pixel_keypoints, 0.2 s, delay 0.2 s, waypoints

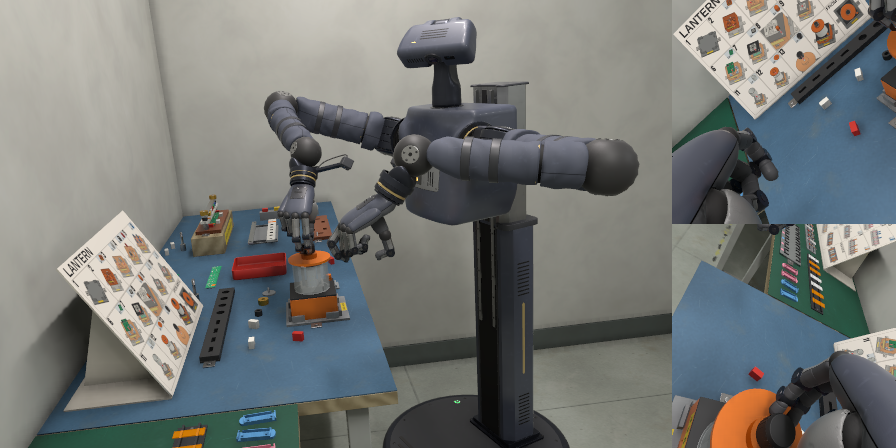R -64 48 1345, 9 96 26, -24 28 -93, 23, tips 14 28 124, 23 66 125, 6 65 125, -10 43 56, -22 42 51. L 51 72 1111, 9 96 26, 100 -9 -2, 30, tips 16 -16 107, 16 -78 107, 6 -44 74, -10 -41 66, -21 -39 60. Base. Camera 555, -9 -96 -26

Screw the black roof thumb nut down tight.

R465453499476529488466533508t504517495i499493498m500495498r500501500l500500500 L521463500540554500511558500t500501500i500500500m500500499r500500499l500500500 B500500500
